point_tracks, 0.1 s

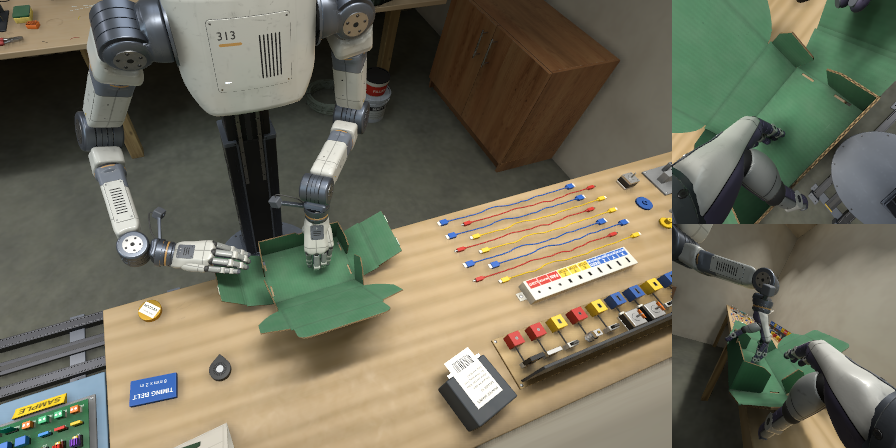R -271 94 1033, 58 36 72, 81 -22 -54, 96, tips 16 -13 123, 21 104 125, 4 107 126, -12 107 122, -29 105 102. L -72 62 1137, -11 23 97, -9 -97 22, 94, tips 15 8 123, 21 -100 126, 4 -102 125, -13 -102 122, -28 -100 104. Base. Camera 1002, 7 -58 -81
0: (189.5, 244.3, 0.946)
1: (214.5, 263.3, 1.065)
2: (244.7, 255.6, 1.002)
3: (0.016, -0.013, 0.123)
4: (0.021, 0.104, 0.125)
5: (0.004, 0.107, 0.126)
6: (-0.012, 0.107, 0.122)
7: (-0.029, 0.105, 0.102)
10: (311.4, 236.9, 1.021)
11: (307.7, 225.4, 1.150)
12: (310.9, 265.1, 1.125)
13: (0.015, 0.008, 0.123)
14: (0.021, -0.100, 0.126)
15: (0.004, -0.102, 0.125)
16: (-0.013, -0.102, 0.122)
17: (-0.028, -0.100, 0.104)
base: (0.000, 0.000, 0.000)

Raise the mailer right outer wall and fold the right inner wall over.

0: (196.4, 245.5, 0.926)
1: (218.3, 259.5, 1.051)
2: (250.6, 259.9, 0.988)
3: (0.015, -0.012, 0.123)
4: (0.022, 0.106, 0.124)
5: (0.004, 0.106, 0.125)
6: (-0.013, 0.107, 0.122)
7: (-0.029, 0.104, 0.103)
10: (312.0, 239.0, 1.028)
11: (308.4, 226.1, 1.156)
12: (311.4, 266.1, 1.134)
13: (0.015, 0.004, 0.124)
14: (0.021, -0.102, 0.125)
15: (0.004, -0.111, 0.124)
17: (-0.028, -0.102, 0.104)
